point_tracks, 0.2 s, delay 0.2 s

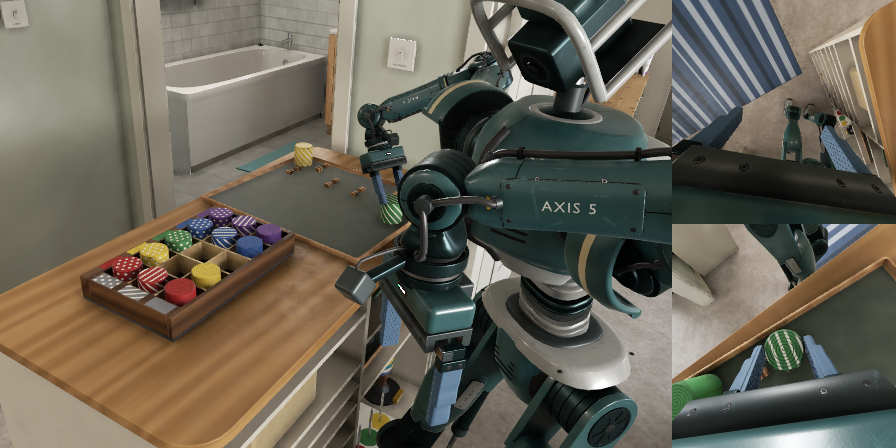R 143 -68 1420, 25 97 2, -82 23 -53, 54. L 80 154 594, -6 88 46, -31 -46 83, 110. Base. Camera 659, 6 -88 -46
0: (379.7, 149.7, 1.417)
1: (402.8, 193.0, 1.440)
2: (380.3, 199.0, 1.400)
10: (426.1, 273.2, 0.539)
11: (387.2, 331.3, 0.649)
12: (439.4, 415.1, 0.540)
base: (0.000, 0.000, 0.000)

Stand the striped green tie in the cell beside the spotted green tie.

0: (380.7, 141.0, 1.407)
1: (402.9, 185.0, 1.427)
2: (382.2, 190.3, 1.391)
